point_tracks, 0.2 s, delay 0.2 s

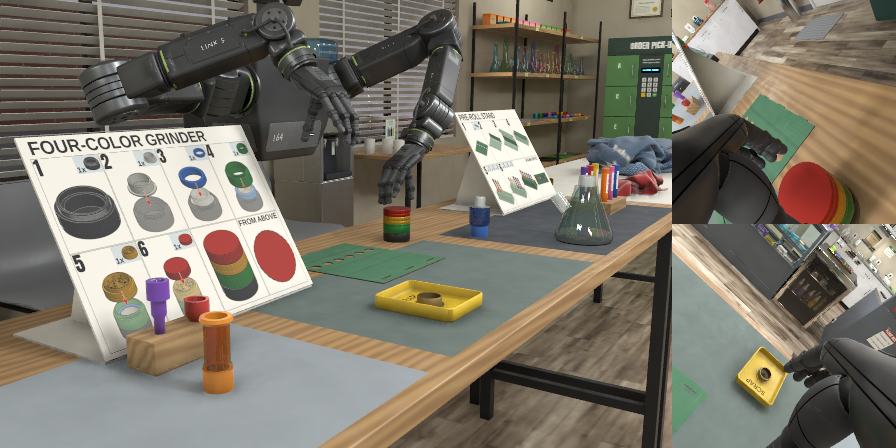R -11 -143 1173, 0 98 18, 83 10 -55, 81, tips 13 -10 103, 18 89 104, 3 89 105, -11 90 102, -24 88 86. L 132 -59 1549, 1 98 19, 78 -12 62, 74, tips 12 4 104, 18 -82 106, 3 -83 105, -10 -83 102, -23 -82 89. Base. Camera 319, 0 -98 -18
0: (328.0, 61.5, 1.151)
1: (303.8, 135.2, 1.201)
2: (354.0, 137.2, 1.145)
3: (0.013, -0.010, 0.103)
4: (0.018, 0.089, 0.104)
5: (0.003, 0.089, 0.105)
6: (-0.011, 0.090, 0.102)
7: (-0.024, 0.088, 0.086)
10: (396.3, 140.5, 1.527)
11: (411.1, 193.9, 1.578)
12: (379.9, 198.1, 1.520)
13: (0.012, 0.004, 0.104)
14: (0.018, -0.082, 0.106)
15: (0.003, -0.083, 0.105)
16: (-0.010, -0.083, 0.102)
17: (-0.023, -0.082, 0.089)
base: (0.000, 0.000, 0.000)

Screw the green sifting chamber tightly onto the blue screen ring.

0: (328.1, 61.6, 1.151)
1: (303.9, 135.2, 1.201)
2: (354.1, 137.3, 1.145)
10: (396.0, 158.2, 1.533)
11: (405.2, 211.5, 1.574)
12: (385.4, 214.6, 1.537)
13: (0.013, -0.011, 0.105)
14: (0.018, -0.072, 0.105)
15: (0.004, -0.067, 0.105)
16: (-0.010, -0.068, 0.102)
17: (-0.023, -0.067, 0.091)
